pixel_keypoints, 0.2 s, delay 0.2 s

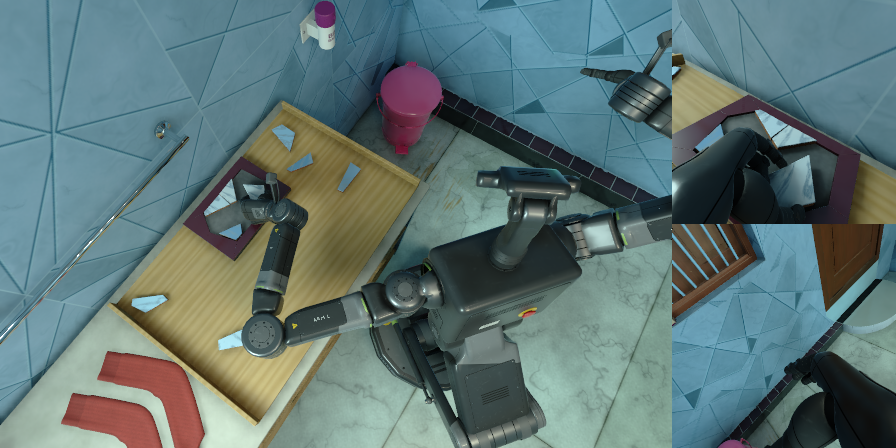R 629 -343 884, -18 -54 82, 96 7 25, 96, tips 15 -12 123, 21 106 124, 4 106 125, -13 107 122, -28 104 102. L -241 -86 1152, -10 -41 91, 96 -27 -2, 30, tips 15 -15 124, 15 -75 125, 7 -45 63, -10 -43 56, -22 -42 51. Base. Camera 1103, -3 -33 -94

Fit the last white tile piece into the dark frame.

R812297500 L417480508426456508415461507t503485498i501514498m500501500r500500500l501501500 B500500500
